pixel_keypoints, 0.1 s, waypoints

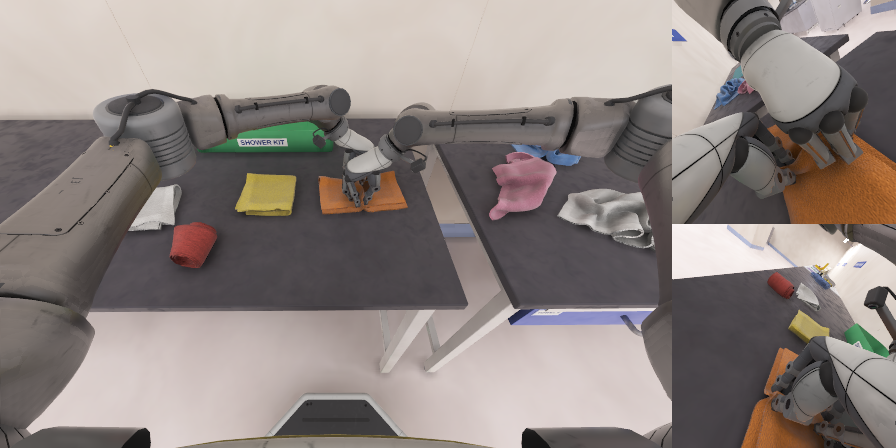R 60 -62 666, 0 65 76, -100 0 0, 4, tips 16 34 134, 25 53 135, 7 56 136, -11 54 132. L 66 -128 724, 0 66 75, -100 1 0, 3, tips 16 -38 134, 26 -56 136, 9 -58 135, -12 -53 132. Base. Head 0 49. Camera 482, 0 -66 -75

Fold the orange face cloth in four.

R524410506524465504518465504t506546477i492476487m498485491r501492496 L525378506519434506524434506t506456477i493527486m496514493r500501499 B500500500 E500500
